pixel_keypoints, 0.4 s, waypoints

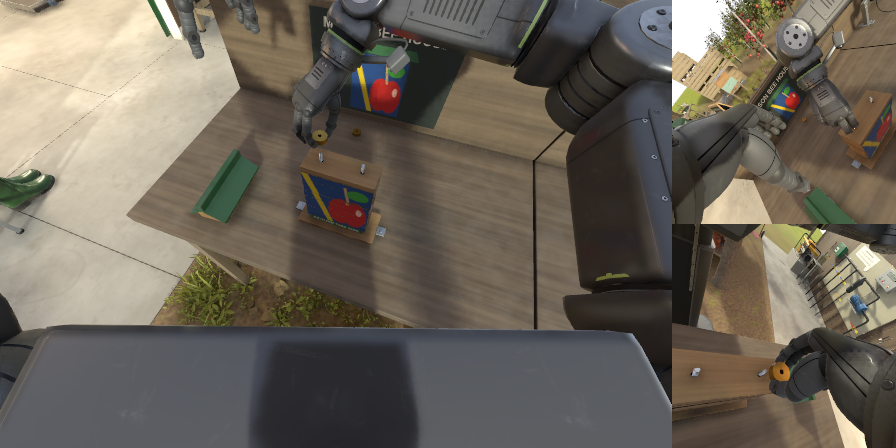R -28 -157 440, 0 47 88, -83 50 -26, 20, tips 12 23 104, 20 56 105, 5 56 105, -8 35 47, -18 35 43. L -143 -244 317, -1 47 88, -66 66 -36, 73, tips 12 3 105, 18 -82 106, 4 -83 106, -10 -83 102, -23 -82 89. Base. Camera 566, 0 -47 -88

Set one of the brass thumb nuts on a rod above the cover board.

R477280508489374501477385508t501513497i499493498m500494498r500500500l500500500 L335078502t500500500m500500500r500499500l500500500 B500500500
